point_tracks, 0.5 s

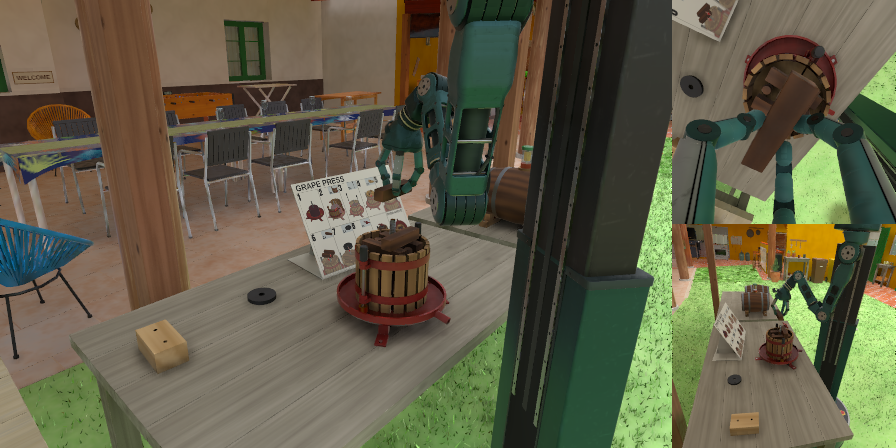R 148 -89 1090, -5 92 40, 71 31 -63, 31, tips 0 -31 153, 17 10 152, -18 11 152. Base. Camera 619, -1 -94 -34
0: (402.4, 136.3, 1.042)
1: (388.5, 183.1, 1.106)
2: (405.4, 188.7, 1.074)
3: (0.000, -0.031, 0.153)
4: (0.017, 0.010, 0.152)
5: (-0.018, 0.011, 0.152)
base: (0.000, 0.000, 0.000)

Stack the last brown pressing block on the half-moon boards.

0: (404.4, 136.1, 1.043)
1: (392.6, 183.7, 1.102)
2: (404.4, 187.7, 1.079)
3: (0.000, -0.023, 0.150)
4: (0.014, 0.005, 0.151)
5: (-0.017, 0.007, 0.151)
base: (0.013, 0.000, -0.001)
